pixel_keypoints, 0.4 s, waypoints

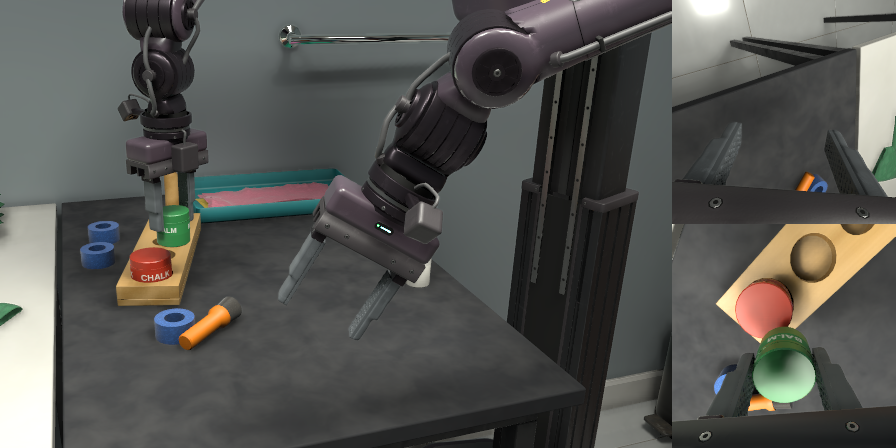R -237 -10 1052, -2 94 34, 58 -27 77, 47. L -12 82 717, -51 81 28, -86 -47 -22, 70. Base. Camera 487, 2 -94 -35

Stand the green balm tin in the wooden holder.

R317353566306474568338461559 L552473501 B500500500
